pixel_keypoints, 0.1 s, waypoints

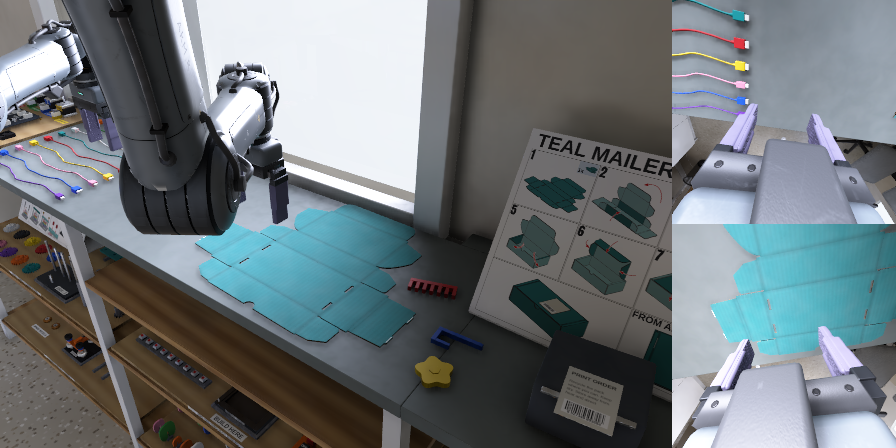R -135 -32 923, 2 85 52, 77 32 -55, 94. L -498 -182 1145, 2 85 52, 78 31 -54, 72. Base. Camera 565, -2 -86 -52

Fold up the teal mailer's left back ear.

R437407487419487488466518487 L276302491301390492279377490 B500500500
